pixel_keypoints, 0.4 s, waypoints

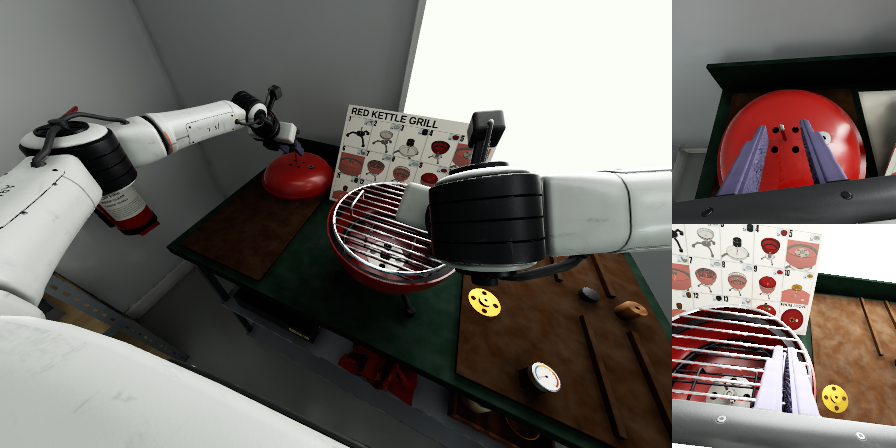R 193 -10 391, 37 -3 93, 88 33 -34, 5. L -143 -249 758, 20 3 98, 95 22 -20, 43. Base. Camera 501, 0 -70 -72

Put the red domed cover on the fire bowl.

R617498516602493510613498516 L441371516464394515451390512 B500500500
